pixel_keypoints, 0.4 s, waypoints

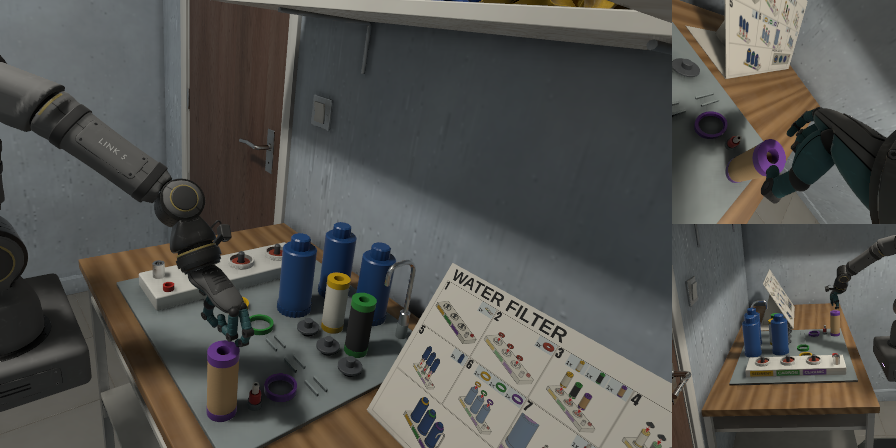R -170 175 700, -12 91 39, 75 35 -57, 32, tips 13 9 91, 13 70 92, 5 37 63. Base. Camera 608, 12 -91 -39

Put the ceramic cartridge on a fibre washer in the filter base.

R391569489378658492400684487t500501500i500500500m500500500 B500500500
